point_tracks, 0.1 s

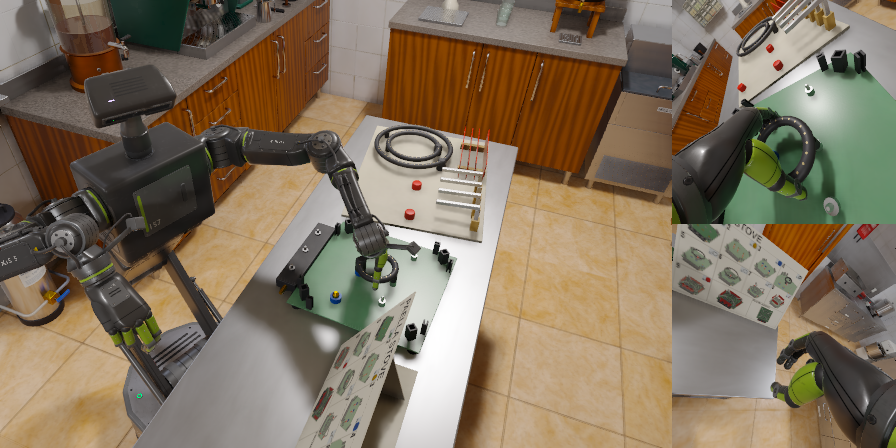R -357 206 943, -3 75 66, 75 45 -48, 28, tips 16 25 124, 24 69 125, 7 69 125, -10 41 66, -22 39 60. L 114 123 1370, 1 77 63, -20 62 -76, 96, tips 15 13 122, 21 -113 120, 4 -105 126, -12 -105 122, -28 -103 103. Base. Camera 1948, 3 -76 -65
0: (125.4, 291.4, 0.864)
1: (133.6, 327.8, 0.955)
2: (148.5, 342.3, 0.931)
3: (0.016, 0.025, 0.124)
4: (0.024, 0.069, 0.125)
5: (0.007, 0.069, 0.125)
6: (-0.010, 0.041, 0.066)
7: (-0.022, 0.039, 0.060)
10: (379.8, 234.9, 1.294)
11: (374.6, 284.5, 1.326)
12: (380.6, 254.5, 1.414)
13: (0.015, 0.013, 0.122)
14: (0.021, -0.113, 0.120)
15: (0.004, -0.105, 0.126)
16: (-0.012, -0.105, 0.122)
17: (-0.028, -0.103, 0.103)
base: (0.000, 0.000, 0.000)

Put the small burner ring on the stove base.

0: (125.3, 291.5, 0.864)
1: (133.5, 328.0, 0.954)
2: (148.4, 342.4, 0.931)
5: (0.006, 0.069, 0.125)
7: (-0.021, 0.039, 0.060)
10: (379.7, 234.7, 1.293)
11: (374.6, 284.3, 1.325)
12: (380.5, 254.3, 1.413)
13: (0.015, 0.014, 0.122)
14: (0.021, -0.116, 0.118)
15: (0.004, -0.108, 0.125)
16: (-0.012, -0.108, 0.121)
17: (-0.028, -0.105, 0.102)
